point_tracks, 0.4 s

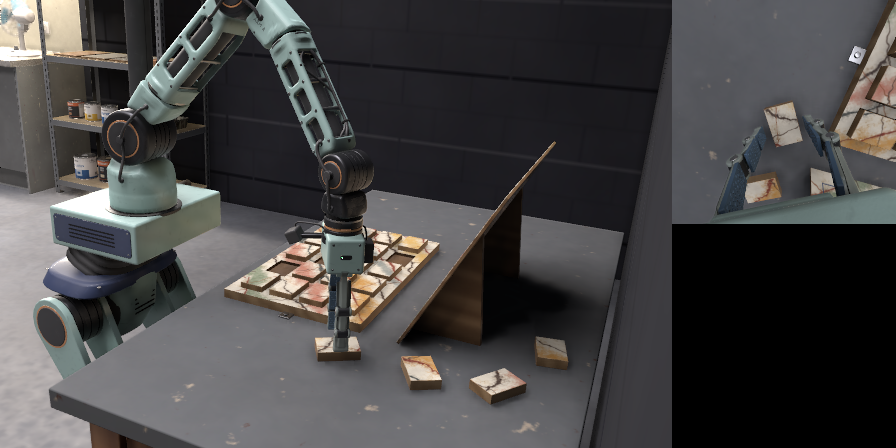R 3 181 1145, -5 94 33, -13 -33 94, 67. Base. Camera 599, 4 -94 -33
0: (340.3, 263.8, 1.106)
1: (340.3, 340.4, 1.104)
2: (333.8, 316.3, 1.186)
base: (0.000, 0.000, 0.000)

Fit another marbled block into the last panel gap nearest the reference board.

0: (339.3, 274.6, 1.112)
1: (339.8, 350.7, 1.111)
2: (333.3, 325.8, 1.193)
